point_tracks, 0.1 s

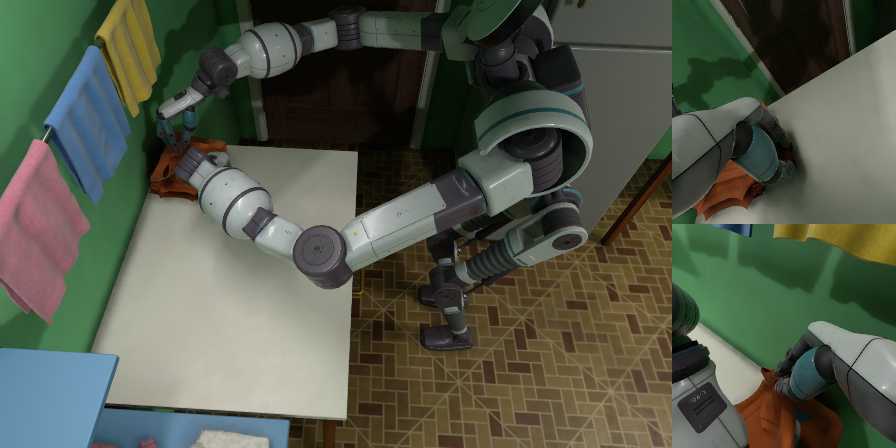R -455 -226 1424, -14 83 54, -93 7 -35, 0, tips 21 45 154, 33 61 155, 6 63 153. L -340 -116 1514, -1 56 83, 3 83 -56, 23, tips 21 -36 153, 30 -80 154, 6 -79 154. Base. Camera 1963, 1 -59 -81
0: (175.0, 103.9, 1.359)
1: (180.0, 144.0, 1.427)
2: (172.7, 144.1, 1.420)
3: (0.021, 0.045, 0.154)
4: (0.033, 0.061, 0.155)
5: (0.006, 0.063, 0.153)
10: (215.8, 158.8, 1.414)
11: (222.7, 190.5, 1.502)
12: (224.1, 179.4, 1.526)
13: (0.021, -0.036, 0.153)
14: (0.030, -0.080, 0.154)
15: (0.006, -0.079, 0.154)
base: (0.000, 0.000, 0.000)

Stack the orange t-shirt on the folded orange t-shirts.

0: (175.0, 103.9, 1.359)
1: (179.9, 144.0, 1.427)
2: (172.6, 144.1, 1.420)
3: (0.025, 0.074, 0.142)
4: (0.028, 0.043, 0.147)
5: (0.007, 0.056, 0.150)
10: (216.0, 159.7, 1.417)
11: (223.0, 190.2, 1.507)
12: (224.2, 180.8, 1.527)
13: (0.021, -0.038, 0.153)
14: (0.030, -0.076, 0.154)
15: (0.006, -0.074, 0.154)
